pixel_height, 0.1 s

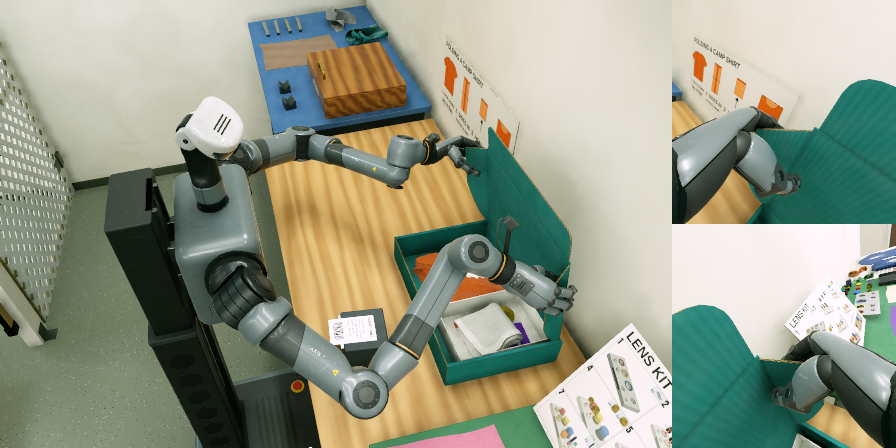R 416 914 745, 73 55 41, 45 6 -89, 19, tips 17 29 124, 25 64 124, 6 65 125, -14 64 120. L 323 915 1170, 80 49 -34, -41 5 -91, 50, tips 16 -15 123, 26 -79 124, 6 -83 125, -15 -79 121. Base. Camera 1214, -4 69 72, 100 6 0

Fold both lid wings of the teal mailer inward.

R559285299498489494506t500496500i501504500m500502500r499504499 L475162299493506498502t500501500i500499500m500501500r500499500 B500500500
